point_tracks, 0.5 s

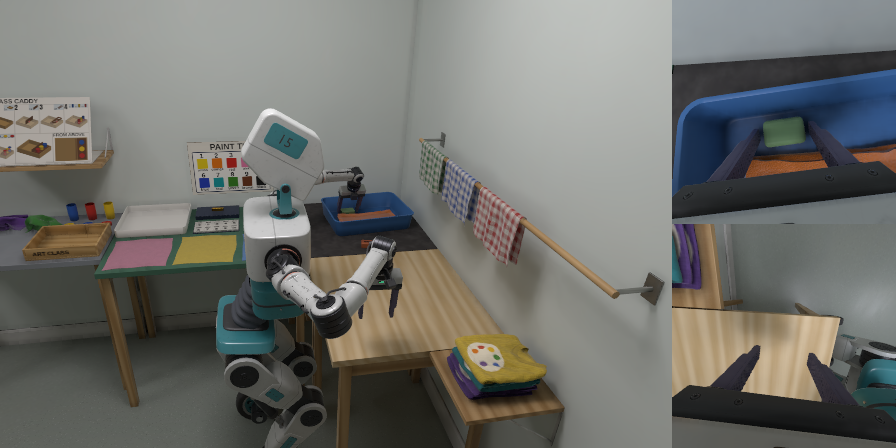R 127 283 1464, -4 83 56, -100 2 -9, 87. L 62 -75 2427, -14 63 76, 96 -10 26, 89. Base. Camera 1024, 2 -90 -44
0: (378.2, 283.6, 1.397)
1: (391.4, 311.5, 1.469)
2: (358.2, 312.8, 1.459)
10: (350.6, 193.1, 2.335)
11: (356.6, 207.7, 2.441)
12: (336.8, 209.7, 2.412)
base: (0.000, 0.000, 0.000)

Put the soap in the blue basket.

0: (378.2, 283.5, 1.397)
1: (397.8, 311.2, 1.471)
2: (351.7, 313.0, 1.457)
10: (351.0, 186.0, 2.311)
11: (358.0, 201.0, 2.418)
12: (336.2, 203.1, 2.387)
